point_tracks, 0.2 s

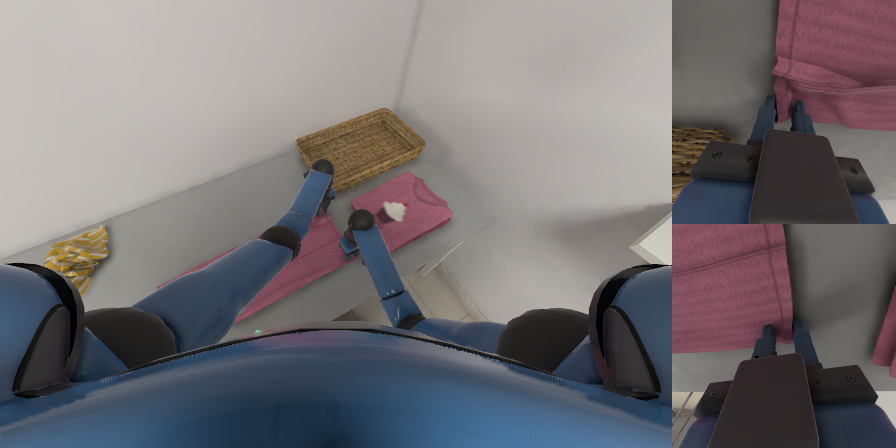R 55 115 836, -9 54 83, 86 -38 34, 27. L -65 -57 936, -10 54 83, -86 37 -34, 25. Base. Head 0 60. Camera 1596, 0 -50 -87
0: (354.9, 238.1, 0.736)
1: (344.4, 256.5, 0.828)
2: (354.9, 251.2, 0.844)
10: (320.7, 190.1, 0.836)
11: (314.7, 211.1, 0.929)
12: (324.2, 207.4, 0.944)
base: (0.000, 0.000, 0.000)
head: (0.002, 1.048)

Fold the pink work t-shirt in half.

0: (355.2, 238.7, 0.738)
1: (344.9, 256.7, 0.831)
2: (354.8, 251.7, 0.846)
10: (320.7, 190.9, 0.840)
11: (314.9, 211.7, 0.932)
12: (324.0, 208.1, 0.947)
